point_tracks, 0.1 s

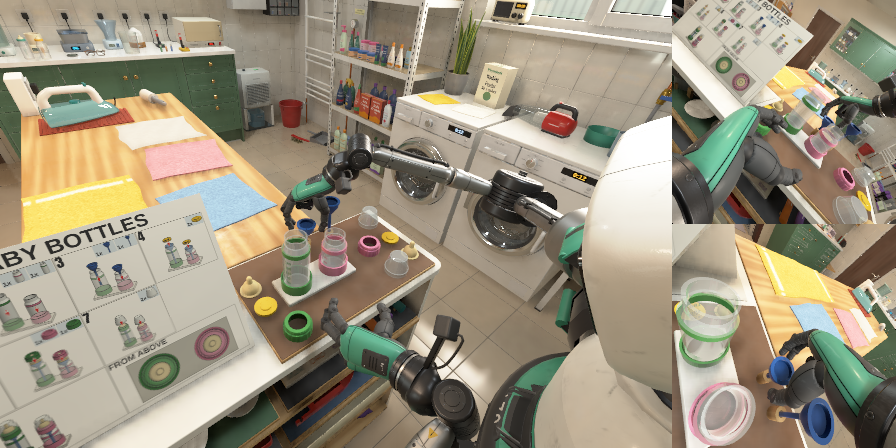R -70 2 748, -7 79 61, -99 -14 7, 57, tips 15 11 125, 24 82 125, 6 83 126, -10 40 66, -22 39 60. L 39 152 565, -4 -31 95, 100 4 5, 70, tips 15 -4 125, 24 -89 126, 6 -90 126, -10 -40 66, -21 -39 60. Base. Camera 1420, 6 -79 -61
0: (306.1, 179.7, 0.675)
1: (321.5, 226.0, 0.745)
2: (289.9, 221.6, 0.750)
3: (0.015, 0.011, 0.125)
4: (0.024, 0.082, 0.125)
5: (0.006, 0.083, 0.126)
6: (-0.010, 0.040, 0.066)
7: (-0.022, 0.039, 0.060)
10: (365.3, 354.5, 0.451)
11: (381.6, 307.9, 0.567)
12: (331.8, 306.6, 0.562)
13: (0.015, -0.004, 0.125)
14: (0.024, -0.089, 0.126)
15: (0.006, -0.090, 0.126)
16: (-0.010, -0.040, 0.066)
17: (-0.021, -0.039, 0.060)
base: (0.000, 0.000, 0.000)

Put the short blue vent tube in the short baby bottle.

0: (306.0, 180.2, 0.676)
1: (321.0, 226.4, 0.746)
2: (290.0, 222.0, 0.751)
4: (0.024, 0.081, 0.125)
5: (0.006, 0.082, 0.126)
6: (-0.010, 0.040, 0.065)
7: (-0.021, 0.039, 0.060)
10: (365.3, 354.5, 0.450)
11: (381.6, 307.9, 0.567)
12: (331.6, 306.6, 0.562)
